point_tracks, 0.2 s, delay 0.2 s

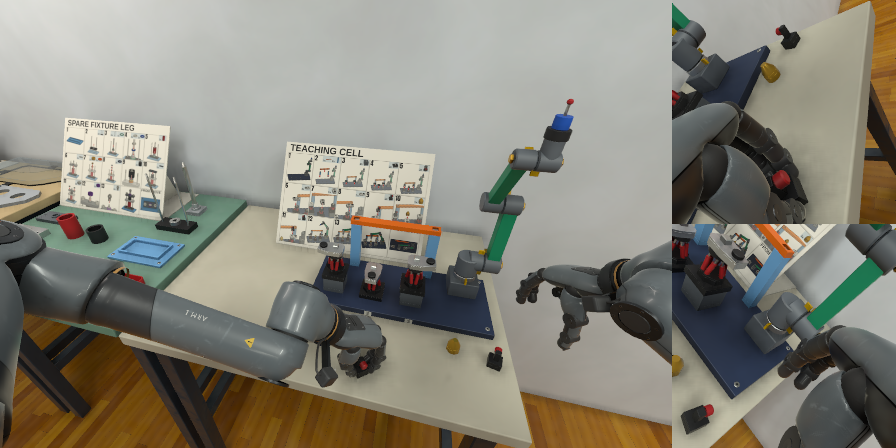R 358 159 523, 0 83 55, -10 -55 83, 78, tips 17 0 123, 28 94 125, 6 94 124, -13 40 66. L 48 267 572, 1 83 55, -90 24 -36, 17, tips 16 -29 123, 25 -62 125, 6 -63 125, -13 -40 60. Base. Head 17 33. Camera 554, 0 -84 -55
0: (574.7, 262.7, 0.456)
1: (564.8, 341.0, 0.482)
2: (526.3, 294.8, 0.563)
3: (0.017, 0.000, 0.123)
4: (0.028, 0.094, 0.125)
5: (0.006, 0.094, 0.124)
6: (-0.013, 0.040, 0.066)
10: (363.7, 324.0, 0.506)
11: (351.9, 369.8, 0.566)
12: (369.3, 361.5, 0.579)
13: (0.016, -0.029, 0.123)
14: (0.025, -0.062, 0.125)
15: (0.006, -0.063, 0.125)
16: (-0.013, -0.040, 0.060)
base: (0.000, 0.000, 0.000)
head: (0.290, 0.580)

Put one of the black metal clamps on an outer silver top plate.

0: (574.4, 262.6, 0.457)
1: (564.6, 340.9, 0.483)
2: (526.1, 294.7, 0.564)
10: (359.8, 292.8, 0.500)
11: (351.8, 341.6, 0.561)
12: (361.7, 336.0, 0.571)
13: (0.022, -0.065, 0.107)
14: (0.023, -0.041, 0.117)
15: (0.006, -0.045, 0.116)
16: (-0.013, -0.041, 0.057)
head: (0.287, 0.582)
